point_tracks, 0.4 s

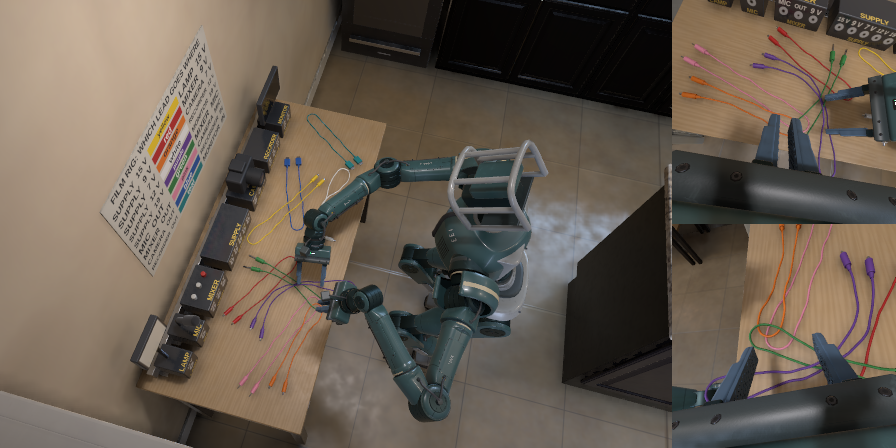R -82 185 1669, -9 94 31, -99 -11 4, 65. L -42 239 1500, -61 22 76, 25 -86 44, 12. Base. Camera 2429, 2 -45 -89
0: (312.6, 245.5, 1.631)
1: (322.6, 281.5, 1.667)
2: (296.7, 278.5, 1.670)
10: (346.2, 300.9, 1.408)
11: (321.9, 300.1, 1.507)
12: (319.1, 310.2, 1.493)
base: (0.000, 0.000, 0.000)

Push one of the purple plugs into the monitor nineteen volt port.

0: (312.6, 245.4, 1.631)
1: (322.5, 281.4, 1.667)
2: (296.7, 278.4, 1.671)
10: (346.3, 301.0, 1.408)
11: (322.0, 300.2, 1.507)
12: (319.1, 310.3, 1.493)
base: (0.021, 0.025, 0.000)
